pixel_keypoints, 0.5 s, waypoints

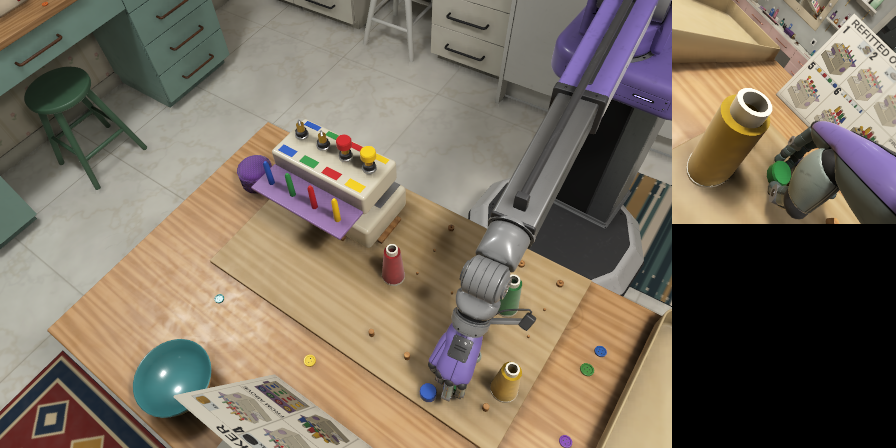R 229 294 1000, 11 57 81, -49 74 -46, 24, tips 15 28 122, 24 67 123, 6 68 123, -8 29 73, -16 31 64. Base. Camera 1037, -11 -57 -81

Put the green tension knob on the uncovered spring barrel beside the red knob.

R626691485624717484618738490t502518494i499491498m500491497r500498492l500500494 B500500500
